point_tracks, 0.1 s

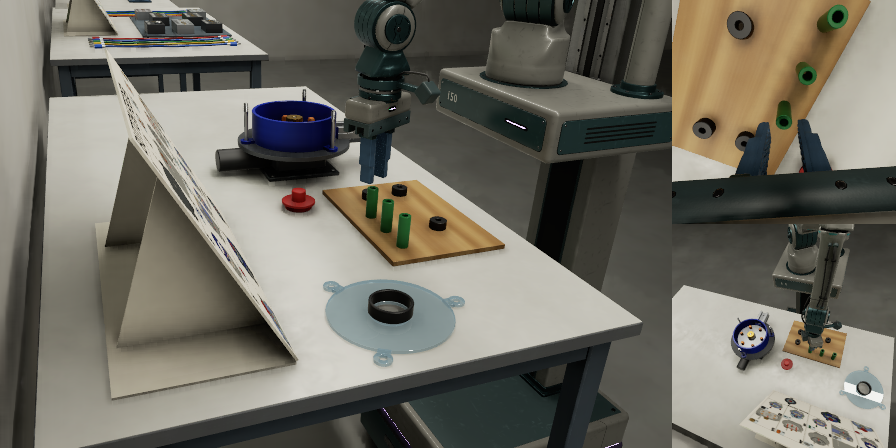R 60 -82 1002, -4 90 43, -62 31 -72, 27. Base. Camera 431, 4 -91 -42
0: (378.6, 95.7, 0.950)
1: (381.5, 167.3, 1.019)
2: (364.3, 174.9, 0.985)
base: (0.000, 0.000, 0.000)

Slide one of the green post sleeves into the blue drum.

0: (377.7, 106.3, 0.957)
1: (380.8, 176.8, 1.025)
2: (363.6, 184.6, 0.992)
